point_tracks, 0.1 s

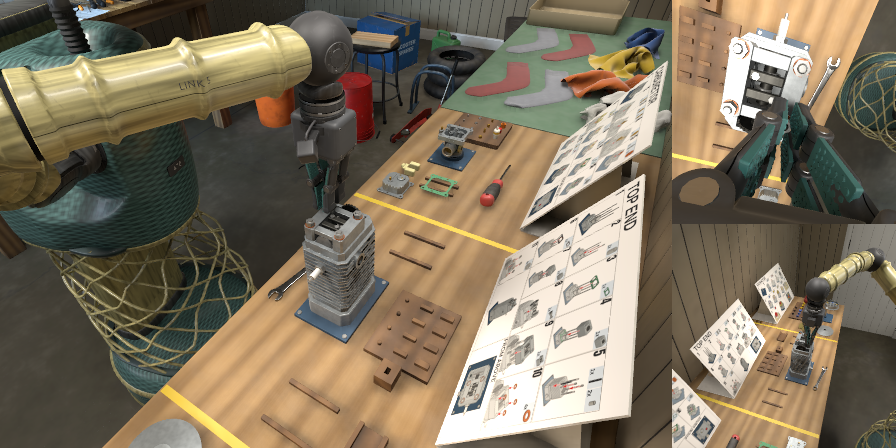R -11 -47 682, 5 75 66, -83 -34 44, 6. Base. Camera 655, -4 -75 -66
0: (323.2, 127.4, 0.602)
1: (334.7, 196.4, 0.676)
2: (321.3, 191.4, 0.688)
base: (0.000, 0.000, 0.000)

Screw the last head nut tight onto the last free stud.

0: (323.8, 126.7, 0.602)
1: (331.6, 197.4, 0.673)
2: (324.2, 189.3, 0.690)
